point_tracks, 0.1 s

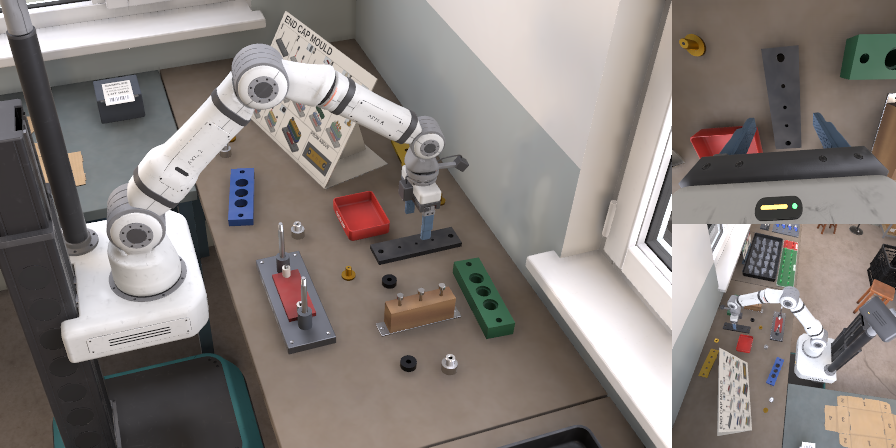R 180 -7 1854, -1 76 65, 31 62 -72, 82. Base. Camera 2015, 0 -76 -65
0: (420.5, 176.6, 1.776)
1: (408.0, 205.7, 1.891)
2: (425.5, 234.3, 1.817)
base: (0.000, 0.000, 0.000)

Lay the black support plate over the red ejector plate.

0: (420.2, 180.5, 1.783)
1: (407.8, 209.2, 1.898)
2: (425.2, 237.9, 1.824)
